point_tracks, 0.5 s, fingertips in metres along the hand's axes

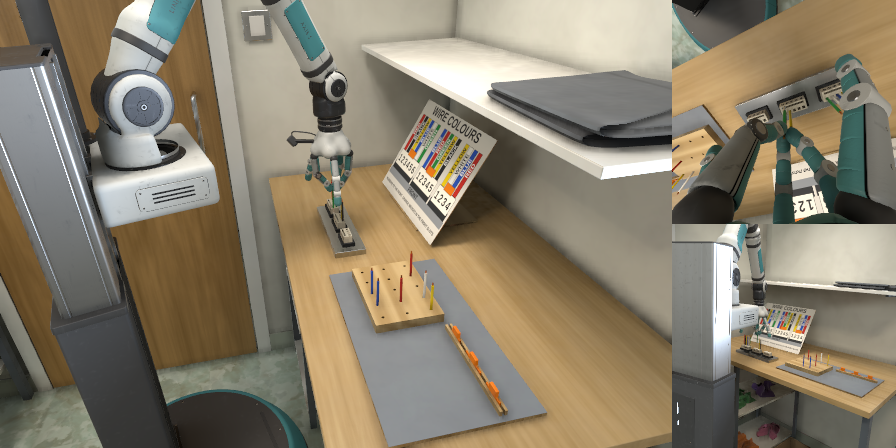R -9 -98 1195, 4 88 47, 90 -23 37, 1, tips 0 -7 146, 90 -29 145, 5 7 147, -6 7 147, -90 -29 145. Base. Camera 630, -4 -88 -48
0: (329.7, 139.7, 1.139)
1: (328.0, 185.7, 1.191)
2: (335.3, 184.0, 1.199)
3 thumb: (0.000, -0.007, 0.146)
4 index: (0.090, -0.029, 0.145)
5 middle: (0.005, 0.007, 0.147)
6 ring: (-0.006, 0.007, 0.147)
7 little: (-0.090, -0.029, 0.145)
base: (0.000, 0.000, 0.000)

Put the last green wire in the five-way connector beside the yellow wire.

0: (334.7, 141.8, 1.164)
1: (333.0, 186.6, 1.217)
2: (339.9, 185.0, 1.224)
3 thumb: (0.000, -0.002, 0.144)
5 middle: (0.001, 0.001, 0.143)
6 ring: (-0.001, 0.000, 0.143)
